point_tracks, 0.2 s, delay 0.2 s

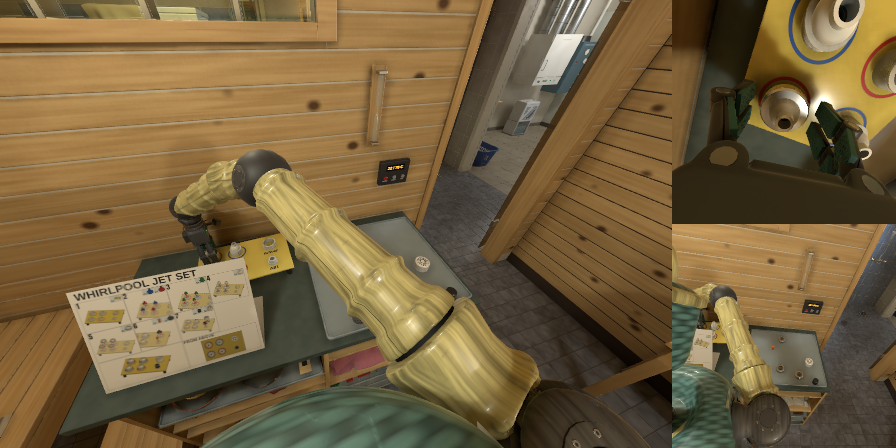R -510 119 904, 0 77 64, 48 56 -67, 77. Base. Head -22 40. Camera 754, 0 -77 -64
0: (197.0, 230.4, 0.827)
1: (207.6, 245.0, 0.937)
2: (210.1, 260.7, 0.872)
base: (0.000, 0.000, 0.000)
head: (-0.379, 0.698)

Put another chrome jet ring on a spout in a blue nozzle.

0: (197.0, 229.9, 0.826)
1: (207.6, 244.5, 0.936)
2: (210.0, 260.3, 0.870)
head: (-0.376, 0.698)
